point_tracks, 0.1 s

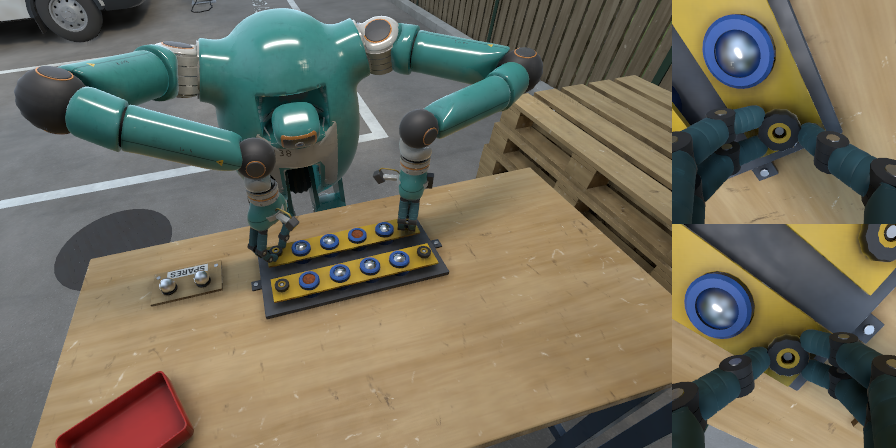R -132 53 798, 4 72 70, -60 58 -56, 20, tips 0 -18 145, 12 19 146, -12 19 145. L 168 -12 843, 6 71 70, 25 -69 68, 20, tips 0 18 144, 12 -21 146, -12 -19 145. Base. Camera 1493, -5 -71 -70
0: (265.6, 206.4, 0.715)
1: (281.4, 241.6, 0.809)
2: (268.9, 252.7, 0.787)
3: (0.000, -0.018, 0.145)
4: (0.012, 0.019, 0.146)
5: (-0.012, 0.019, 0.145)
10: (412.0, 176.7, 0.759)
11: (408.3, 212.3, 0.856)
12: (406.2, 224.0, 0.829)
13: (0.000, 0.018, 0.144)
14: (0.012, -0.021, 0.146)
15: (-0.012, -0.019, 0.145)
base: (0.000, 0.000, 0.000)

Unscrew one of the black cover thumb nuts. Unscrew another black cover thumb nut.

0: (264.9, 205.8, 0.715)
1: (277.1, 242.7, 0.806)
2: (272.3, 250.7, 0.790)
3: (0.000, 0.003, 0.135)
4: (0.012, 0.002, 0.140)
5: (-0.012, 0.004, 0.140)
10: (411.4, 176.2, 0.759)
11: (405.7, 213.9, 0.851)
12: (407.9, 221.3, 0.833)
13: (0.000, -0.004, 0.135)
14: (0.012, -0.002, 0.139)
15: (-0.012, -0.003, 0.140)
